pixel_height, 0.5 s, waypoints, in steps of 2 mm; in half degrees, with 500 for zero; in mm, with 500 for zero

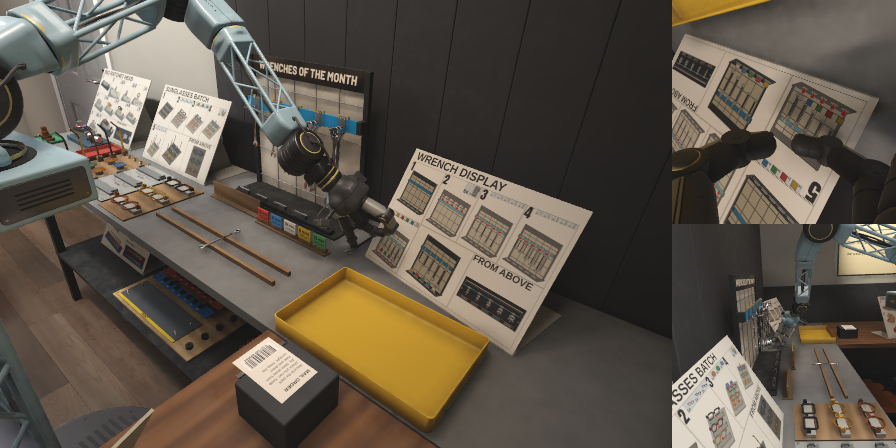R 135 489 849, 74 66 -12, -38 56 74, 14, tips 0 -20 157, 30 126 156, 0 17 160, -30 128 154. Camera 1437, 1 48 88, 100 -3 0

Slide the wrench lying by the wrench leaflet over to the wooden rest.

R385236469500500500501t500500500i500503498m500500500r500500499
